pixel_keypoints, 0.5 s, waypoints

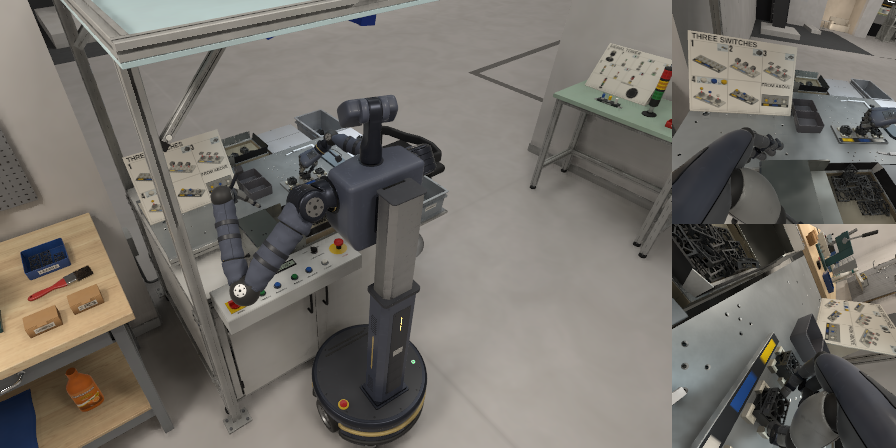R -144 -243 2160, -24 50 83, -81 37 -46, 19, tips 14 23 124, 15 70 126, 6 45 63, -10 42 56, -22 41 51. L -324 -89 1672, 55 26 79, 70 37 -61, 96, tips 15 12 123, 21 -106 124, 4 -106 125, -13 -107 122, -28 -104 102. Base. Camera 1350, -2 -77 -64

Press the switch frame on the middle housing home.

R474395495473417496465422493t501497500i500503500m500499506r500499504l500499503 L388447500t500500500 B500500500
